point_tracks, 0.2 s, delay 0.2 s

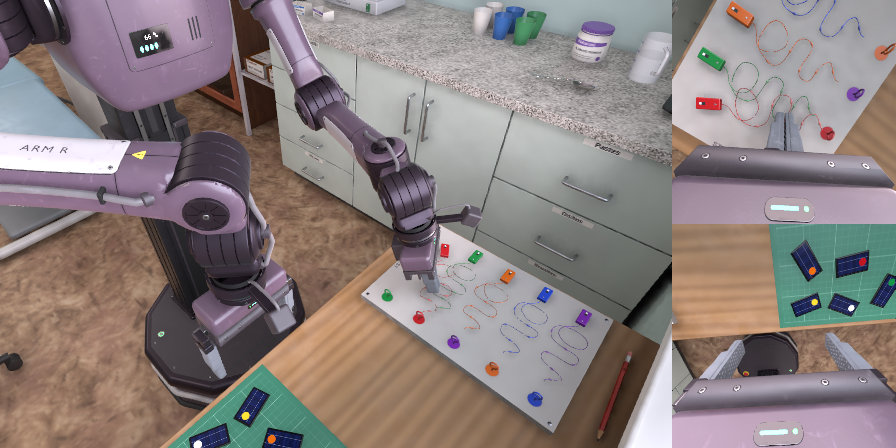R -116 161 592, 0 72 69, -68 51 -53, 110. L 171 107 747, 33 74 58, -26 66 -70, 1. Camera 611, -1 -73 -69
0: (238.9, 284.5, 0.509)
1: (287.0, 309.4, 0.626)
2: (214.1, 369.6, 0.558)
10: (416.9, 233.7, 0.677)
11: (431.0, 287.6, 0.739)
12: (432.2, 278.7, 0.754)

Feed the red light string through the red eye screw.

0: (238.8, 284.3, 0.510)
1: (286.9, 309.3, 0.626)
2: (214.0, 369.5, 0.558)
10: (410.6, 236.8, 0.669)
11: (425.5, 290.8, 0.732)
12: (426.7, 282.0, 0.746)
